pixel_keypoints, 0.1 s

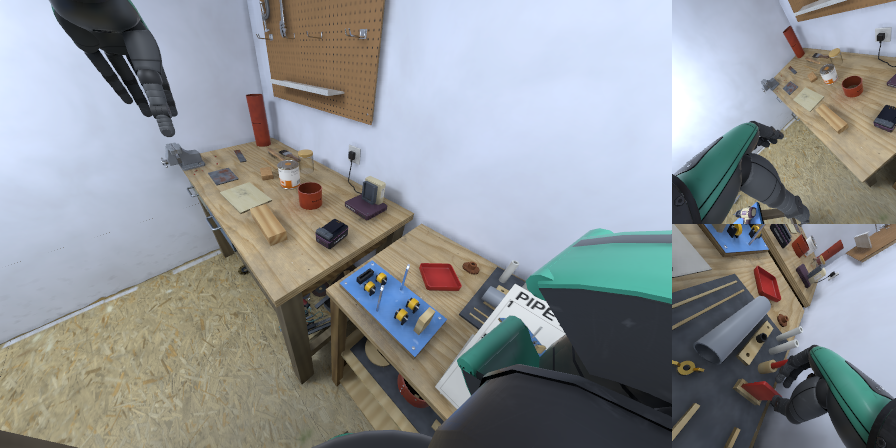R 671 204 575, 22 63 75, -65 -48 60, 17, tips 15 31 124, 23 62 125, 6 63 125, -10 40 66, -21 39 60. L -241 -153 318, -1 78 62, 50 54 -68, 96, tips 15 12 123, 21 -106 124, 4 -106 125, -13 -107 122, -28 -104 102. Base. Head -30 38. Camera 625, 1 -78 -62

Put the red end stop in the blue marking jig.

R788594523763630519745615519t500500500i500500500m500500500r500500501l500500499 L280162500
